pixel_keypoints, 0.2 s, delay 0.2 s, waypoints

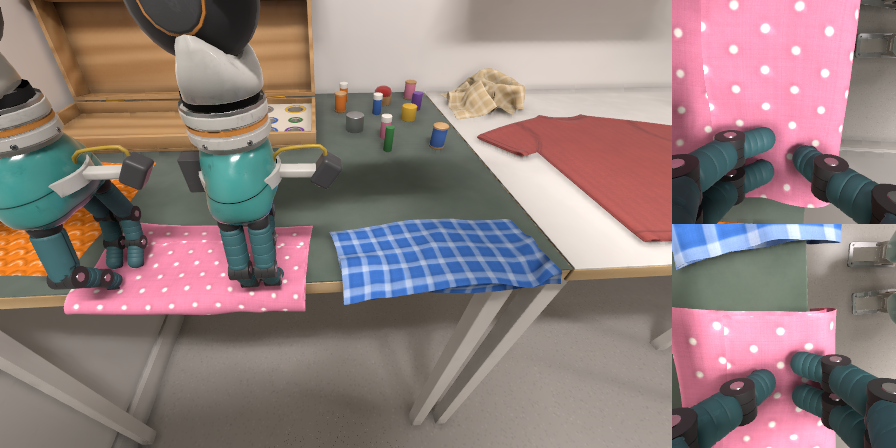R -77 41 322, 1 74 67, 6 67 -74, 9, tips 0 -14 145, 12 12 147, -12 12 146. L -238 46 316, -1 74 67, 7 67 -74, 11, tips 0 14 145, 12 -14 147, -12 -14 146. Base. Head -3 42. Camera 264, 0 -74 -67

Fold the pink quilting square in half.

R408406533433529529430562521t500500501i500502500m500504501 L219410538281565533292538521t500500500i500502499m500501500 B500500500
